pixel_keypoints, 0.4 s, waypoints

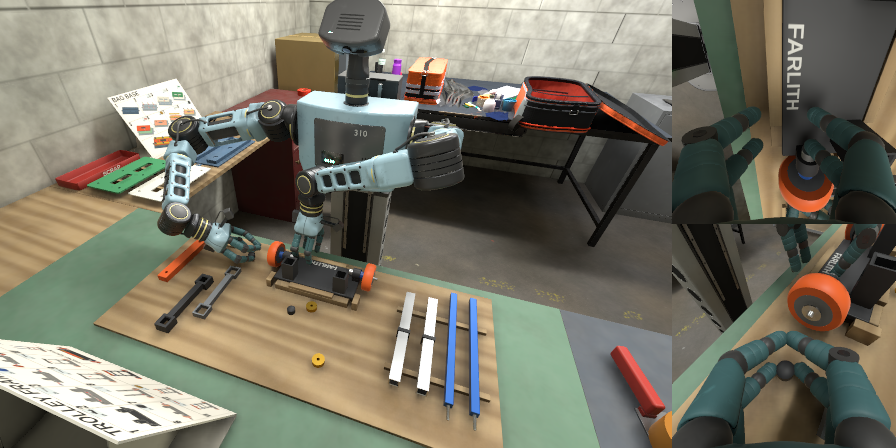R -240 74 927, 79 39 48, 21 56 -80, 0, tips 19 -4 131, 19 9 131, -19 18 131, -19 -15 131. L -81 80 904, -12 84 54, -31 48 -82, 44, tips 19 30 131, 19 -30 131, -19 -30 131, -19 30 131. Base. Camera 652, 3 -81 -58

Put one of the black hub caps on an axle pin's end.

R377501486415528489417530487t500503498i500495498m500494498r500505498 L474487500465551496476531504t500500500i500500500m500500500r500500501 B500500500
